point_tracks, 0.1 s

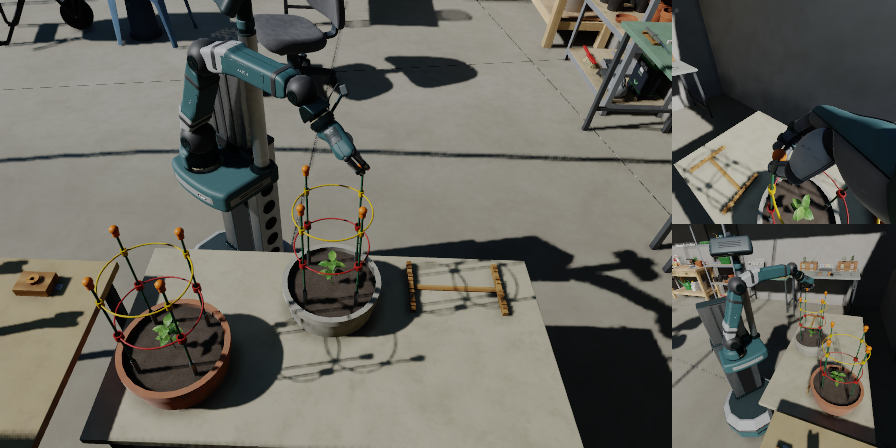R 67 -150 1222, 54 47 70, 23 72 -66, 13, tips 15 30 124, 23 58 125, 7 58 125. Base. Camera 1911, 2 -70 -71
0: (336.2, 136.3, 1.137)
1: (359.5, 160.2, 1.232)
2: (363.0, 168.4, 1.211)
3: (0.015, 0.030, 0.124)
4: (0.023, 0.058, 0.125)
5: (0.007, 0.058, 0.125)
base: (0.000, 0.000, 0.000)

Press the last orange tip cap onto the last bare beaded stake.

0: (340.0, 135.4, 1.146)
1: (362.7, 160.9, 1.238)
2: (365.1, 165.8, 1.225)
3: (0.016, 0.040, 0.121)
4: (0.022, 0.053, 0.123)
5: (0.005, 0.053, 0.123)
base: (0.000, 0.000, -0.001)
